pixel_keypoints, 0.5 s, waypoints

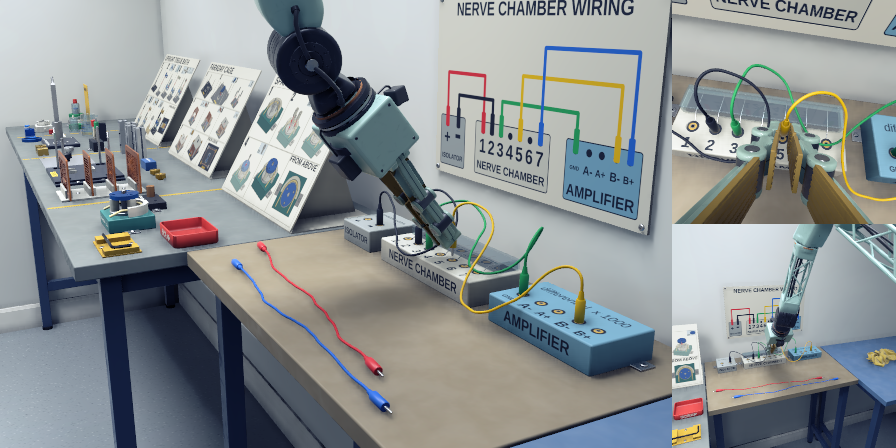R 156 9 1133, 58 66 47, 44 23 -87, 10. Camera 405, -1 -96 -27

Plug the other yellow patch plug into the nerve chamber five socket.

R559436503599517499607521507
